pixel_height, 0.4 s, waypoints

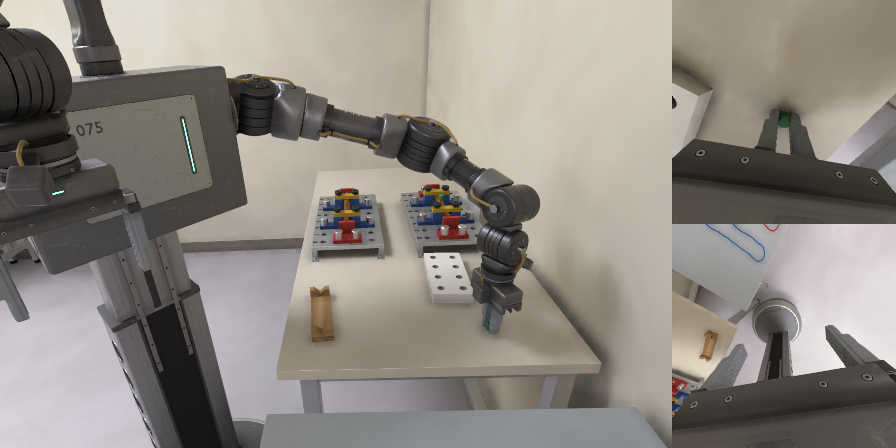R -283 221 352, 0 100 0, -71 0 -70, 110. L 309 597 684, 0 100 0, 26 0 -97, 16. Camera 611, -3 43 90, 100 6 0

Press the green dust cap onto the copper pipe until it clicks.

R085280390 L488317029500498500484
